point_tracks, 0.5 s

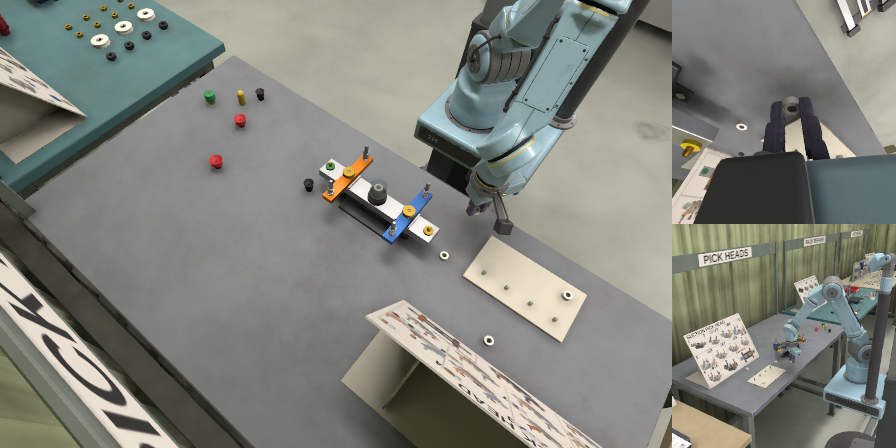R 283 -31 858, -1 50 87, 93 -30 19, 15. Base. Camera 775, 1 -50 -86
0: (492.4, 172.9, 0.755)
1: (465.1, 210.7, 0.855)
2: (480.1, 205.6, 0.862)
base: (0.000, 0.000, 0.000)

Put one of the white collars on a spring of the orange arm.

0: (460.7, 127.3, 0.704)
1: (439.2, 172.0, 0.806)
2: (448.3, 169.1, 0.809)
